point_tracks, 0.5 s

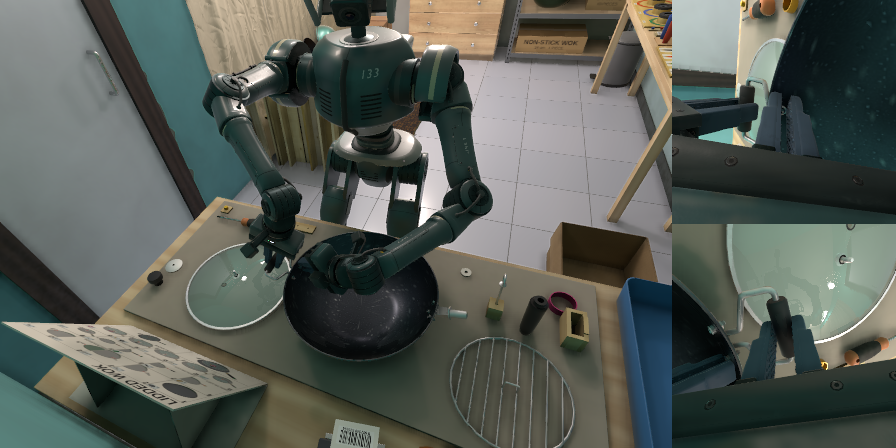R -148 86 853, -20 61 77, -90 -43 10, 17. L -72 96 853, -62 -1 79, 50 77 40, 7. Base. Camera 748, -10 -71 -69
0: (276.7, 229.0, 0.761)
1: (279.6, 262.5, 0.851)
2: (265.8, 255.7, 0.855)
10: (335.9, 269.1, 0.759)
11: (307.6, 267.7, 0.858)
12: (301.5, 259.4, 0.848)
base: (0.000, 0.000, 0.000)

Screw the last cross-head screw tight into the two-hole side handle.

0: (276.5, 228.7, 0.760)
1: (276.7, 261.0, 0.851)
2: (269.2, 257.3, 0.853)
10: (335.8, 269.7, 0.762)
11: (308.5, 268.4, 0.863)
12: (300.0, 258.5, 0.848)
